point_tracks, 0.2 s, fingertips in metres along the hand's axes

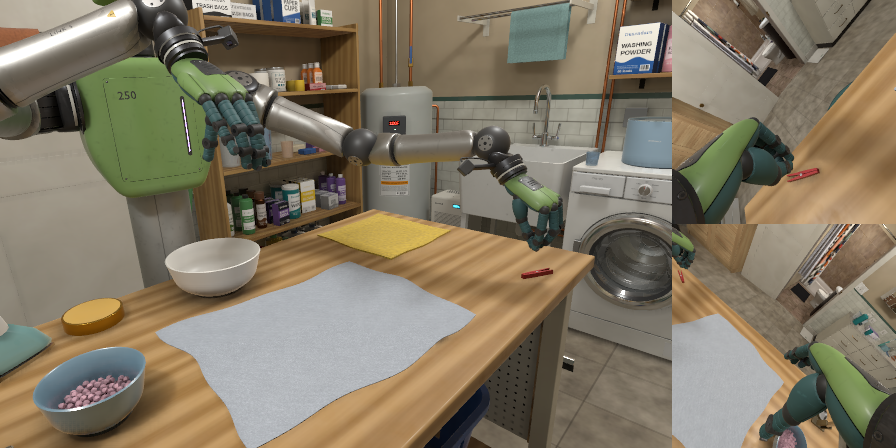R -146 -97 601, 4 95 31, 79 15 -59, 96, tips 15 -12 123, 21 106 124, 4 106 125, -13 107 122, -28 104 102. L 398 38 843, 17 94 30, -51 -17 84, 0, tips 14 -42 124, 21 -51 126, 4 -50 125, -13 -51 121, -27 -53 109. Camera 390, -4 -95 -31
0: (221.8, 65.6, 0.564)
1: (207.6, 152.9, 0.635)
2: (260.4, 157.7, 0.567)
3 thumb: (0.015, -0.012, 0.123)
4 index: (0.021, 0.106, 0.124)
5 middle: (0.004, 0.106, 0.125)
6 ring: (-0.013, 0.107, 0.122)
7 little: (-0.028, 0.104, 0.102)
10: (532.5, 184.1, 0.807)
11: (529.7, 241.1, 0.851)
12: (538.8, 243.2, 0.834)
13 thumb: (0.014, -0.042, 0.124)
14 index: (0.021, -0.051, 0.126)
15 middle: (0.004, -0.050, 0.125)
16 ring: (-0.013, -0.051, 0.121)
17 little: (-0.027, -0.053, 0.109)

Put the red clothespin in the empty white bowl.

0: (221.9, 65.5, 0.564)
1: (207.6, 152.8, 0.636)
2: (260.4, 157.7, 0.567)
10: (532.8, 186.0, 0.809)
11: (529.5, 242.7, 0.853)
12: (538.5, 245.0, 0.836)
13 thumb: (0.015, -0.039, 0.124)
14 index: (0.021, -0.054, 0.126)
15 middle: (0.004, -0.055, 0.126)
16 ring: (-0.013, -0.057, 0.122)
17 little: (-0.028, -0.058, 0.110)
